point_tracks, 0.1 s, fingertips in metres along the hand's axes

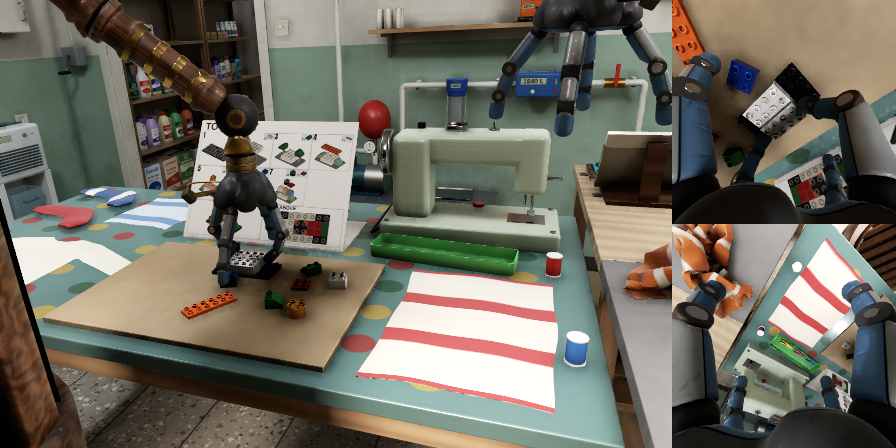R 342 -162 738, 5 94 35, -87 -13 48, 195, tips 0 -110 179, 109 0 179, 0 109 179, -109 0 179. L -177 62 1070, 3 94 34, -96 -7 28, 60, tips 0 40 178, 115 0 177, 1 -39 177, -115 0 177. Camera 1225, -5 -94 -35
0: (583.9, 19.6, 0.697)
1: (662.0, 112.0, 0.687)
2: (497.2, 107.6, 0.790)
3 thumb: (0.000, -0.110, 0.179)
4 index: (0.109, 0.000, 0.179)
5 middle: (0.000, 0.109, 0.179)
6 ring: (-0.109, 0.000, 0.179)
10: (244.0, 197.6, 1.029)
11: (232.0, 251.4, 1.081)
12: (267.2, 254.6, 1.058)
13 thumb: (0.000, 0.040, 0.178)
14 index: (0.115, 0.000, 0.177)
15 middle: (0.001, -0.039, 0.177)
16 ring: (-0.115, 0.000, 0.177)

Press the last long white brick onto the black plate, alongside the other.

0: (583.9, 19.1, 0.696)
1: (661.9, 111.7, 0.686)
2: (497.0, 107.1, 0.789)
10: (243.9, 197.9, 1.029)
11: (231.9, 251.8, 1.081)
12: (267.6, 254.9, 1.058)
13 thumb: (0.000, 0.041, 0.177)
15 middle: (0.001, -0.040, 0.177)
16 ring: (-0.116, 0.000, 0.177)
